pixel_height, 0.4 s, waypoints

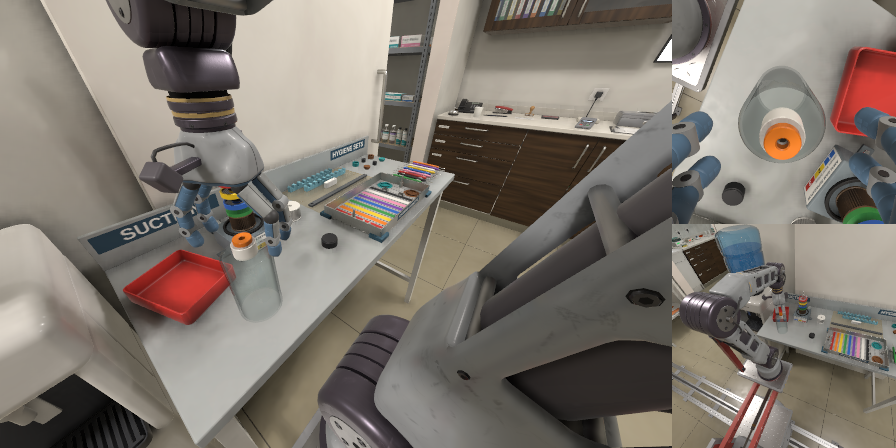R -139 199 261, -1 100 1, -99 -1 15, 100, tips 18 -58 146, 18 58 147, -18 58 147, -18 -58 147. Base. Camera 358, 0 57 82, 100 0 0

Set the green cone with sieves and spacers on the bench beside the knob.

R222198189515500497487t500506500i500493500m500494500r500507500
